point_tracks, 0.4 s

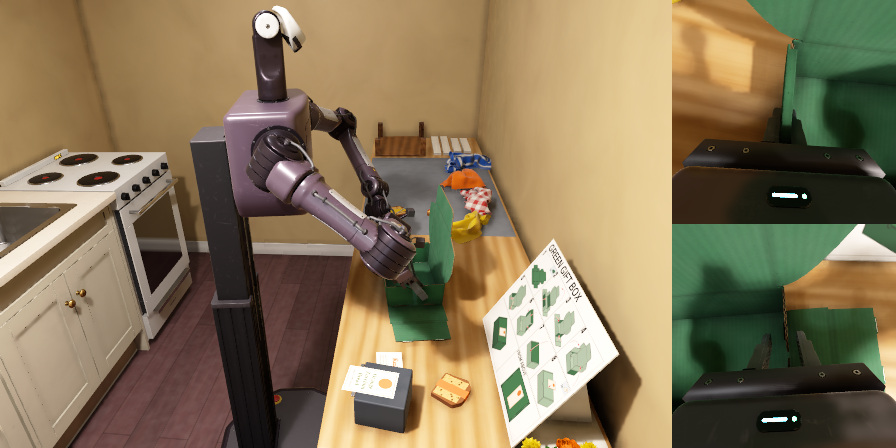R 249 196 1407, 60 71 37, 1 45 -89, 35. L 244 115 1631, 53 76 38, 1 45 -89, 9. Base. Camera 870, -4 -89 -45
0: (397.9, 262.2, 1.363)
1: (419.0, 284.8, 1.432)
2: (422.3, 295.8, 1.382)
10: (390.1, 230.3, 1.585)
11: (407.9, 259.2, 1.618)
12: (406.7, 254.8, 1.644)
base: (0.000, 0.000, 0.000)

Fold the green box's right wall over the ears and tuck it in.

0: (399.8, 245.8, 1.304)
1: (417.8, 271.8, 1.376)
2: (420.7, 281.8, 1.335)
10: (389.3, 230.3, 1.585)
11: (407.2, 258.4, 1.622)
12: (406.4, 255.4, 1.640)
base: (0.000, 0.000, 0.001)
